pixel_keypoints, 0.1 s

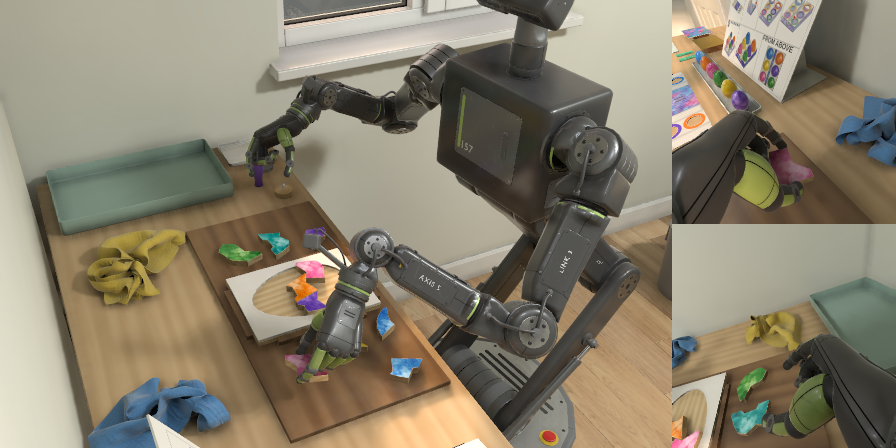R -145 -115 1564, -1 96 -29, -100 -1 1, 41, tips 15 9 124, 15 85 125, 7 44 74, -10 40 66, -21 39 60. L -56 230 1186, -55 70 46, -6 -58 81, 28, tips 15 -17 124, 15 -76 125, 7 -45 63, -10 -42 56, -22 -42 51. Base. Camera 953, 0 -81 -58

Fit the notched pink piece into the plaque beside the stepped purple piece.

R435344500446420500421420500t500500500m500500500r500500500l500500500 L500607532461666526461686537t501487498i501512498m500500500r499499499l500500500 B500500500
